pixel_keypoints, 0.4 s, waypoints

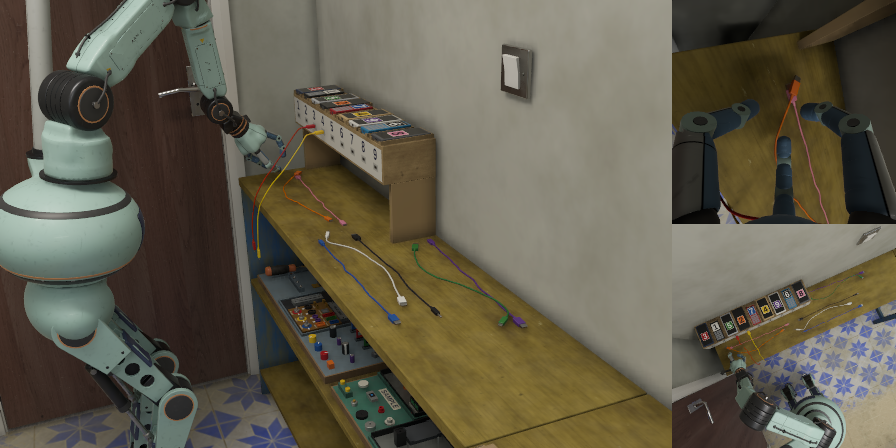R -173 -178 2172, 57 53 63, 79 -15 -59, 48, tips 0 -38 147, 25 14 147, -25 14 147. Base. Camera 1460, -5 -93 -37

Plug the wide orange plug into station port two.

R412372497434409496446404502t500515499i489494498m511494498
